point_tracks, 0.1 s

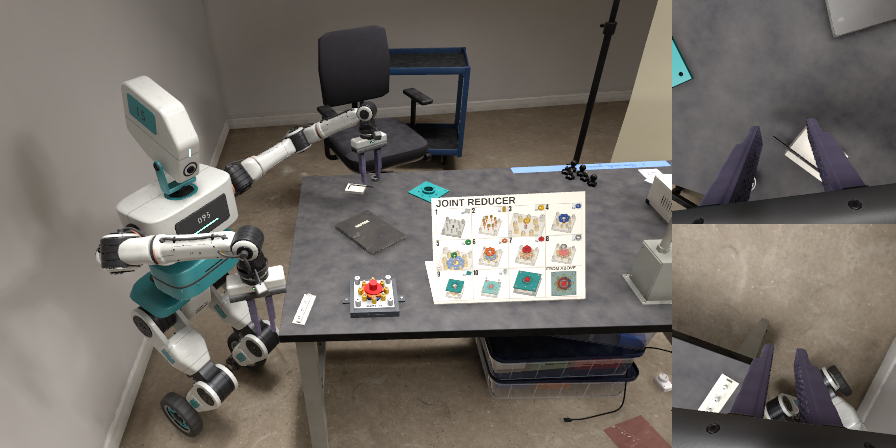R -172 251 1174, 6 81 58, -98 17 -14, 25. L 135 -178 1838, 9 86 50, -88 31 -37, 52. Base. Camera 990, -6 -82 -57
0: (257.0, 289.7, 1.104)
1: (273.6, 323.9, 1.177)
2: (255.5, 327.5, 1.171)
10: (368.3, 147.1, 1.778)
11: (362.1, 179.1, 1.824)
12: (378.0, 174.0, 1.851)
base: (0.000, 0.000, 0.000)

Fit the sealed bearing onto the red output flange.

0: (257.1, 289.7, 1.104)
1: (273.6, 323.9, 1.177)
2: (255.5, 327.6, 1.170)
10: (371.9, 142.4, 1.824)
11: (365.4, 173.2, 1.876)
12: (380.7, 168.0, 1.902)
